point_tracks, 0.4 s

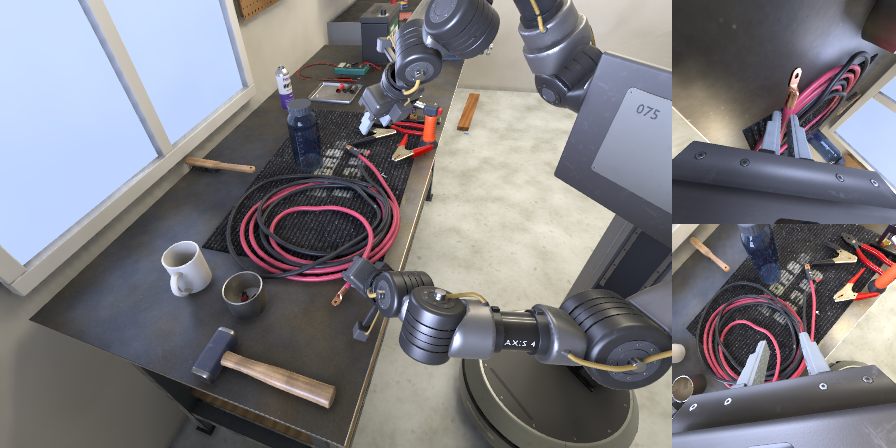R 83 -214 761, -23 28 93, 84 -43 33, 44. L 36 118 757, -34 4 94, -70 -68 -23, 10. Camera 646, -9 -72 -69
0: (395.7, 86.9, 0.649)
1: (361.8, 127.5, 0.751)
2: (385.8, 117.5, 0.772)
10: (377.8, 285.8, 0.644)
11: (347.0, 274.1, 0.753)
12: (356.9, 283.3, 0.760)

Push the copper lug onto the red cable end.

0: (396.3, 85.9, 0.650)
1: (361.7, 126.4, 0.751)
2: (385.2, 116.0, 0.773)
10: (377.8, 287.5, 0.648)
11: (348.4, 277.8, 0.758)
12: (355.0, 283.8, 0.763)
